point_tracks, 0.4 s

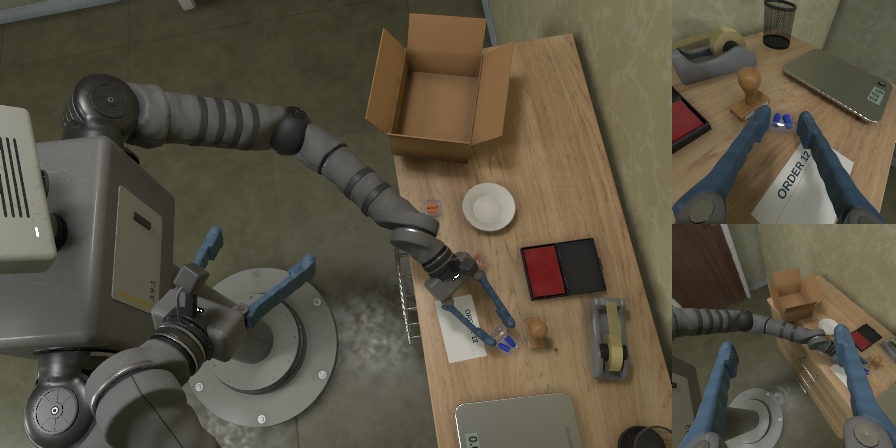R -99 38 782, 41 -55 73, 91 25 -32, 124. L 313 205 1159, 65 75 9, -74 66 -11, 35. Camera 1239, -14 -31 -94
0: (207.8, 312.3, 0.694)
1: (212.9, 237.9, 0.805)
2: (308.9, 267.5, 0.759)
10: (456.9, 282.6, 1.148)
11: (486.1, 338.3, 1.155)
12: (506.4, 319.0, 1.162)

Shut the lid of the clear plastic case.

10: (458.9, 281.7, 1.129)
11: (486.4, 335.3, 1.153)
12: (505.0, 317.0, 1.159)
